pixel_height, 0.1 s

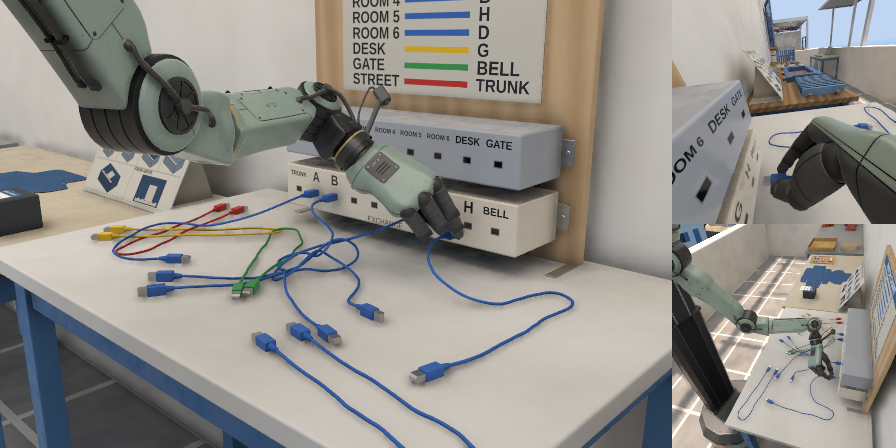R 158 289 991, 57 76 30, 42 4 -91, 4, tips 20 39 149, 22 71 150, 8 54 77, -13 52 68. Base. Camera 366, 0 27 96, 100 2 0

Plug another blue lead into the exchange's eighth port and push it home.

R449225079500499500496t500506498i501493498m500499500r500500500 B500500500
